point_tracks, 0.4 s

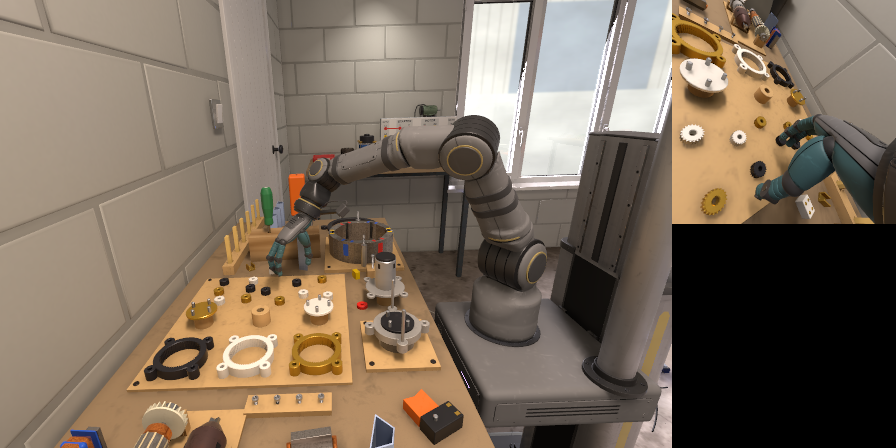R -96 93 750, 3 94 33, -81 22 -54, 64, tips 13 1 105, 20 78 105, 5 78 105. Base. Camera 383, -3 -94 -33
0: (288.1, 213.6, 0.711)
1: (308.4, 259.3, 0.773)
2: (275.5, 269.9, 0.728)
3: (0.013, 0.001, 0.105)
4: (0.020, 0.078, 0.105)
5: (0.005, 0.078, 0.105)
base: (0.000, 0.000, 0.000)

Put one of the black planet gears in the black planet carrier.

0: (290.1, 216.5, 0.714)
1: (305.8, 263.1, 0.770)
2: (282.2, 270.9, 0.737)
3: (0.013, 0.014, 0.105)
4: (0.020, 0.066, 0.105)
5: (0.005, 0.065, 0.105)
